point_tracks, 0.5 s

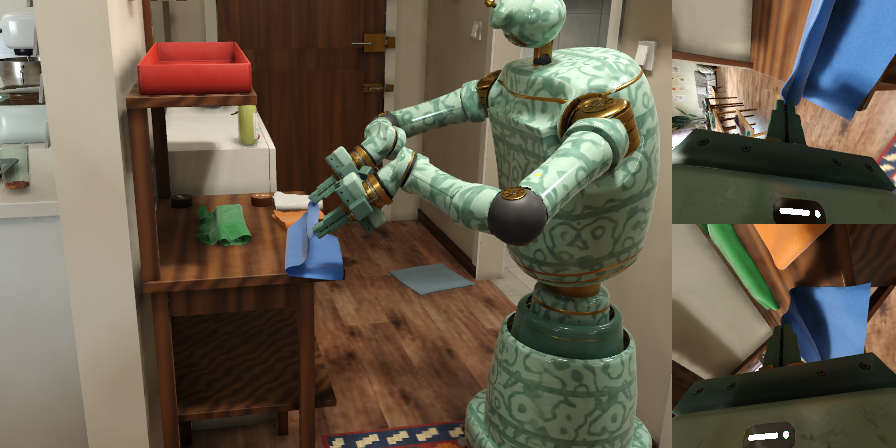R -48 -59 1611, -78 62 -2, 62 78 10, 2. L -31 12 1400, -82 55 17, 58 76 30, 2. Base. Camera 1324, 0 -95 -31
0: (355.2, 164.2, 1.613)
1: (311.0, 193.2, 1.610)
2: (317.0, 200.7, 1.612)
10: (369.2, 195.1, 1.380)
11: (322.5, 233.3, 1.403)
12: (316.1, 224.9, 1.397)
base: (0.000, 0.000, 0.000)

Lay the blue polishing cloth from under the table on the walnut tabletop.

0: (363.9, 175.7, 1.623)
1: (318.3, 201.5, 1.616)
2: (323.1, 208.6, 1.619)
10: (377.8, 207.1, 1.389)
11: (328.2, 241.1, 1.409)
12: (323.0, 233.1, 1.403)
